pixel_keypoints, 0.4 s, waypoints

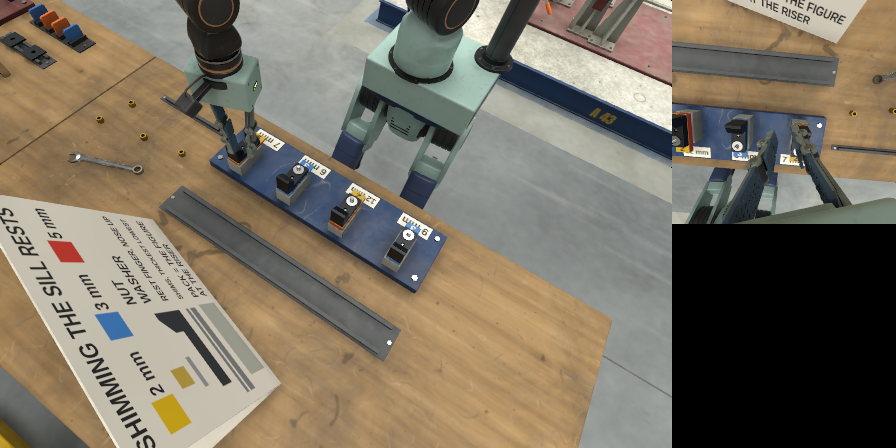R -180 -151 689, -7 46 88, -97 -23 4, 25. Base. Camera 689, 8 -46 -88

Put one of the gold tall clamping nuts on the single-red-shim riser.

R344294565373367558351362554
